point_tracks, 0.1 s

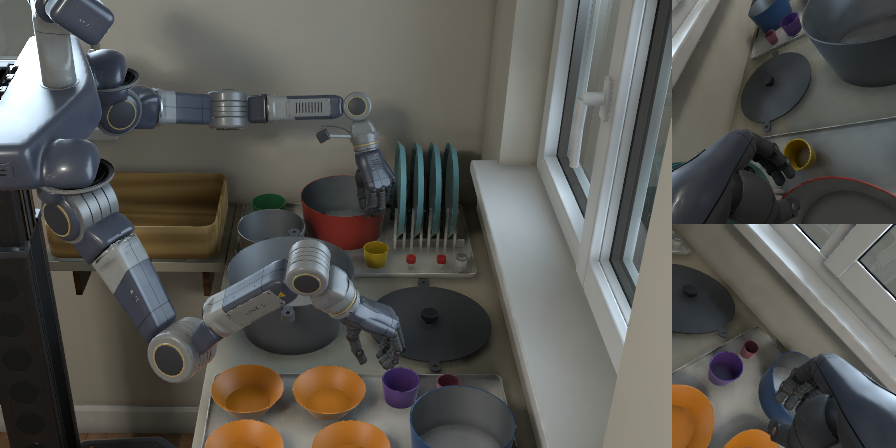R 62 224 1600, -1 86 51, 97 -12 22, 18, tips 15 30 124, 21 63 126, 4 63 125, -12 64 122, -28 66 109. L 71 -37 2179, -9 77 63, -48 -59 65, 17, tips 15 -31 124, 23 -63 125, 6 -63 125, -10 -40 66, -21 -39 59. Base. Camera 1206, 1 -86 -51
0: (373.2, 297.0, 1.539)
1: (360.5, 356.2, 1.596)
2: (381.7, 352.8, 1.604)
3: (0.015, 0.030, 0.124)
4: (0.021, 0.063, 0.126)
5: (0.004, 0.063, 0.125)
6: (-0.012, 0.064, 0.122)
7: (-0.028, 0.066, 0.109)
10: (371.8, 165.2, 2.103)
11: (361.6, 202.4, 2.191)
12: (369.8, 211.7, 2.167)
13: (0.015, -0.031, 0.124)
14: (0.023, -0.063, 0.125)
15: (0.006, -0.063, 0.125)
16: (-0.010, -0.040, 0.066)
17: (-0.021, -0.039, 0.059)
base: (0.000, 0.000, 0.000)

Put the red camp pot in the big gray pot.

0: (373.3, 296.9, 1.539)
1: (360.5, 356.2, 1.596)
2: (381.8, 352.8, 1.604)
10: (371.5, 170.7, 2.110)
11: (362.5, 208.6, 2.195)
12: (368.6, 215.7, 2.177)
13: (0.015, -0.036, 0.124)
14: (0.023, -0.058, 0.125)
15: (0.006, -0.058, 0.125)
16: (-0.011, -0.040, 0.066)
